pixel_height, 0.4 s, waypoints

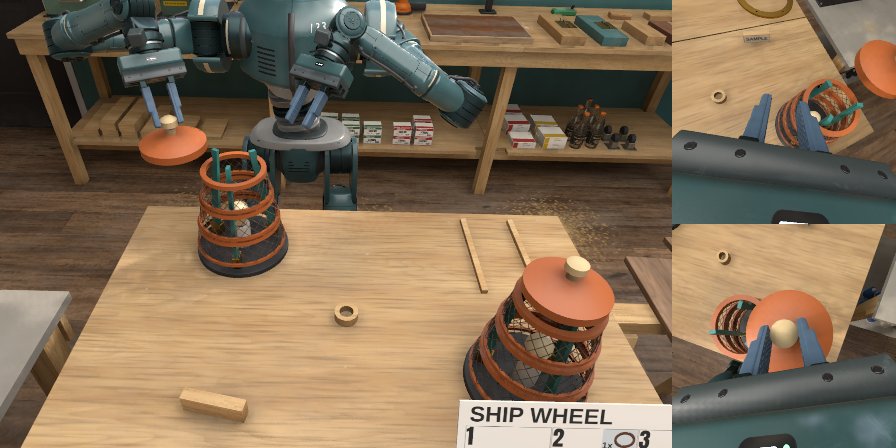R -310 426 828, 26 85 -46, -88 1 -48, 31. L -61 426 840, -43 65 -63, -83 0 56, 30. Base. Camera 766, 1 63 77, 100 -2 0

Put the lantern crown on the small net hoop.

R199117338499499500469 L299118339500500500500
